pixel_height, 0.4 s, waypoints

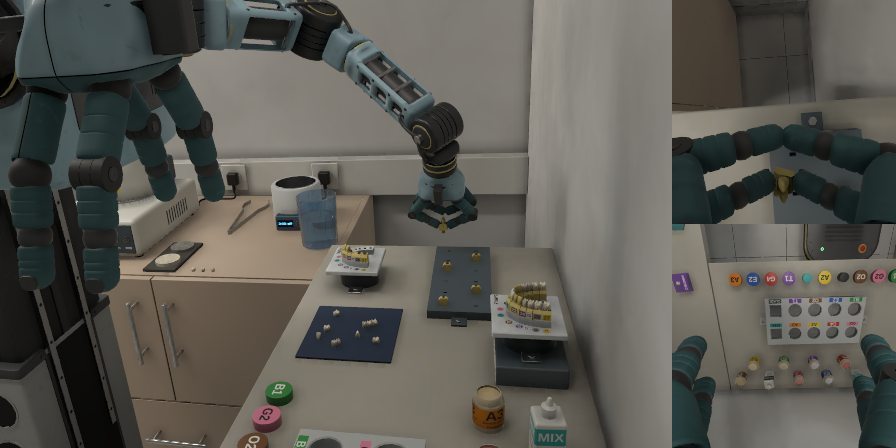R -127 114 333, 0 100 0, 23 0 97, 112, tips 19 -66 131, 19 66 131, -19 66 131, -19 -66 131. L 176 426 1070, 11 93 36, 95 0 -30, 0, tips 19 6 109, 19 -7 109, -19 -13 109, -19 14 109. Base. Camera 489, -3 36 93, 100 8 0

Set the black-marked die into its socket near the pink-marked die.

R136215375500500500500t500500500i500500500m500500500r500500500 L378223089500556500500t500498499i500502499m500503498r500497498 B500500500
